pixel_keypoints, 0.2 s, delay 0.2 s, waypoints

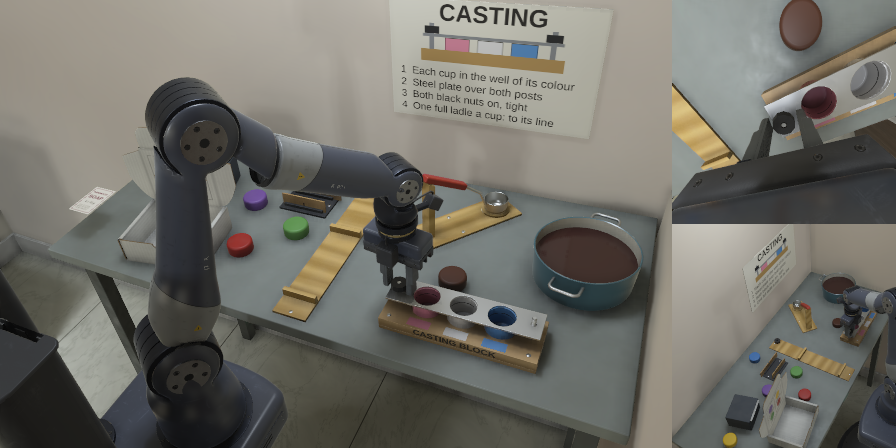R 114 104 1062, 10 77 62, 81 30 -50, 37. Base. Camera 824, -10 -77 -62

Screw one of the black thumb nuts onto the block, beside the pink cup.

R560509500553580496572592504 B500500500
